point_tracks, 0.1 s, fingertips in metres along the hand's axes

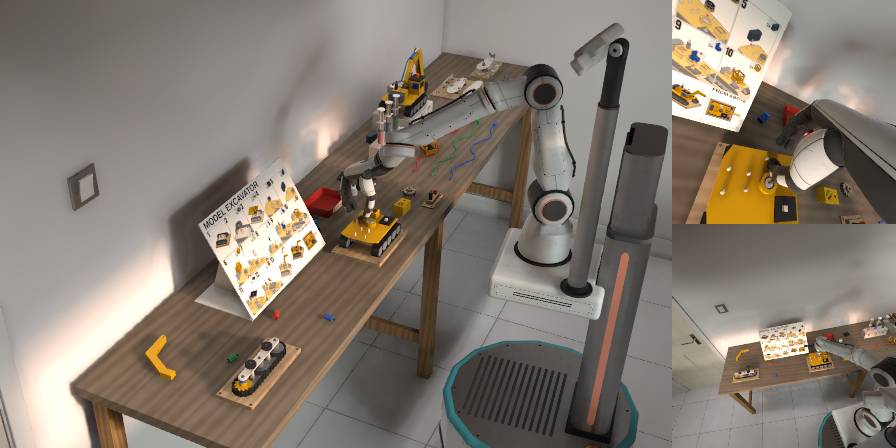R 69 -46 2617, 0 85 53, -70 -38 61, 39, tips 21 35 177, 33 96 178, 9 96 178, -14 57 94, -31 55 85. Base. Camera 1447, 0 -85 -53
0: (358.4, 173.0, 2.553)
1: (364.7, 211.5, 2.599)
2: (350.8, 204.3, 2.635)
3 thumb: (0.021, 0.035, 0.177)
4 index: (0.033, 0.096, 0.178)
5 middle: (0.009, 0.096, 0.178)
6 ring: (-0.014, 0.057, 0.094)
7 little: (-0.031, 0.055, 0.085)
base: (0.000, 0.000, 0.000)

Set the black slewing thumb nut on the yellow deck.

0: (358.4, 173.8, 2.555)
1: (364.3, 212.0, 2.602)
2: (351.3, 205.1, 2.636)
3 thumb: (0.022, 0.038, 0.176)
4 index: (0.033, 0.095, 0.178)
5 middle: (0.009, 0.094, 0.178)
6 ring: (-0.014, 0.057, 0.093)
7 little: (-0.030, 0.055, 0.084)
